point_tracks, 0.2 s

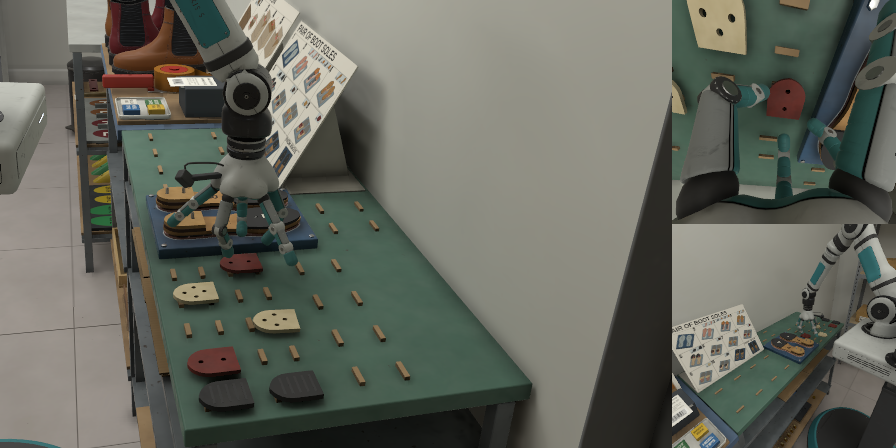R -151 26 1304, -8 90 42, 46 -34 82, 64, tips 0 -40 147, 113 -36 129, 24 33 146, -24 33 147, -113 -37 129. Base. Camera 641, 8 -90 -42
0: (244.4, 170.0, 1.253)
1: (227.0, 248.3, 1.269)
2: (256.1, 229.8, 1.338)
3: (0.000, -0.040, 0.147)
4: (0.113, -0.036, 0.129)
5: (0.024, 0.033, 0.146)
6: (-0.024, 0.033, 0.147)
7: (-0.113, -0.037, 0.129)
base: (0.000, 0.000, 0.000)

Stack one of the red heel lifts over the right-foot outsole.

0: (244.3, 178.0, 1.259)
1: (227.1, 255.7, 1.275)
2: (255.9, 237.0, 1.344)
6: (-0.024, 0.032, 0.147)
